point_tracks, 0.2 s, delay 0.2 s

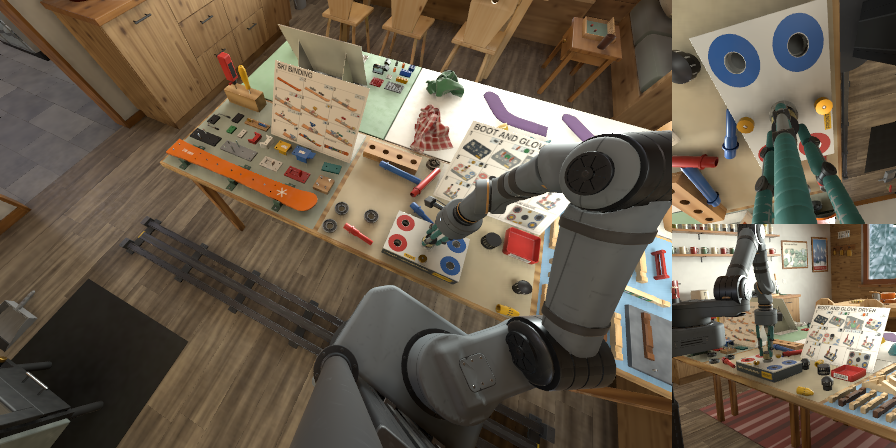R 326 51 789, -6 38 92, 3 92 -38, 38. Base. Camera 826, 0 -44 -90
0: (448.4, 224.9, 0.678)
1: (428.8, 230.0, 0.800)
2: (432.0, 246.1, 0.778)
base: (0.000, 0.000, 0.000)

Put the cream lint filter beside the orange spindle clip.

0: (448.2, 225.5, 0.679)
1: (429.7, 233.1, 0.798)
2: (432.3, 245.3, 0.780)
